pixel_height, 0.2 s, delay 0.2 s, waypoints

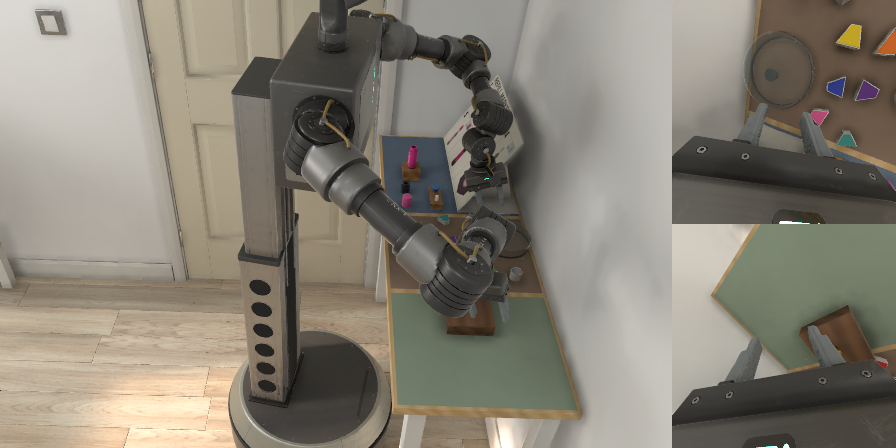R 385 1133 1019, 34 94 -4, -84 32 44, 66. L 481 1172 1479, 33 94 -8, -94 33 1, 47. Base. Camera 1285, 2 65 76, 100 -3 0

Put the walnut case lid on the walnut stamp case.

done
